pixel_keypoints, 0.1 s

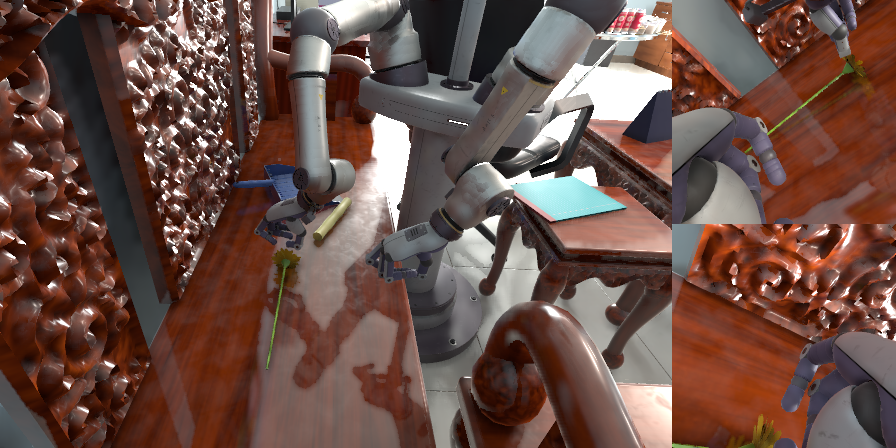R -133 57 979, -6 82 57, -93 -25 27, 5, tips 18 32 113, 25 70 114, 6 36 98, -11 31 88. L 124 114 801, -4 82 57, 100 2 5, 9, tips 17 -29 113, 25 -73 114, 6 -36 99, -11 -31 88. Camera 679, 5 -82 -57

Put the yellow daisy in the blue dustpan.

R446492463453557463441551466t500500500i500500500m500500500r500500500 L568510500568582500552582500t500501500i500500500m500500500r500500500
